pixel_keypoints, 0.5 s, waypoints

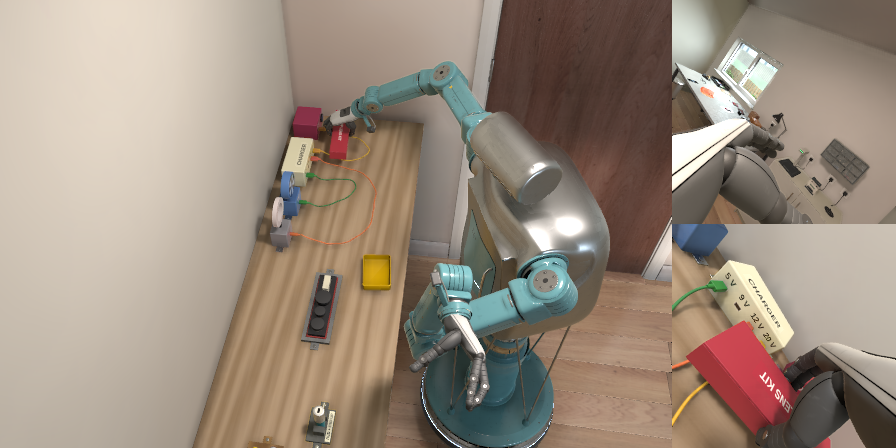R 16 -320 2379, -1 42 91, -99 -10 3, 52, tips 15 13 124, 21 80 125, 3 80 125. L 193 289 1223, -60 71 -36, -78 -43 45, 96, tips 15 12 123, 21 -106 124, 4 -106 125. Base. Camera 1691, -4 -64 -77

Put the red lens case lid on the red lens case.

R506349447509382450492378446t502532492i500478496m500487497 L640660500 B500500500
